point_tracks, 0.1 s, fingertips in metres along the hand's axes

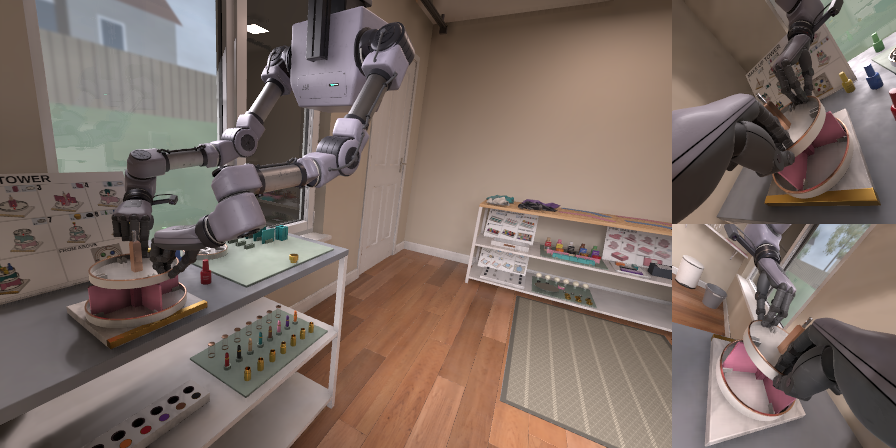R -465 67 744, 7 99 -11, 41 -13 -90, 1, tips 15 38 124, 21 54 126, 5 55 126, -12 43 56, -28 40 51. L -351 98 656, -45 85 28, 87 49 -7, 1, tips 15 -39 124, 21 -55 125, 5 -55 126, -12 -43 55, -28 -41 51. Base. Camera 390, 8 -97 -24
0: (140.6, 201.8, 0.757)
1: (141.5, 251.3, 0.754)
2: (140.2, 250.9, 0.734)
3 thumb: (0.015, 0.038, 0.124)
4 index: (0.021, 0.054, 0.126)
5 middle: (0.005, 0.055, 0.126)
6 ring: (-0.012, 0.043, 0.056)
7 little: (-0.028, 0.040, 0.051)
10: (187.0, 221.2, 0.623)
11: (172.9, 271.9, 0.656)
12: (164.6, 266.9, 0.657)
13 thumb: (0.015, -0.039, 0.124)
14 index: (0.021, -0.055, 0.125)
15 middle: (0.005, -0.055, 0.126)
16 ring: (-0.012, -0.043, 0.055)
17 little: (-0.028, -0.041, 0.051)
base: (0.000, 0.000, 0.000)

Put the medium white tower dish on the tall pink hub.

0: (140.6, 201.9, 0.758)
1: (141.6, 251.4, 0.754)
2: (140.1, 250.9, 0.734)
3 thumb: (0.015, 0.037, 0.124)
4 index: (0.021, 0.055, 0.126)
5 middle: (0.005, 0.056, 0.125)
10: (187.1, 221.2, 0.624)
11: (173.1, 272.0, 0.656)
12: (164.5, 266.8, 0.658)
13 thumb: (0.014, -0.038, 0.123)
14 index: (0.021, -0.055, 0.124)
15 middle: (0.005, -0.056, 0.125)
16 ring: (-0.012, -0.043, 0.056)
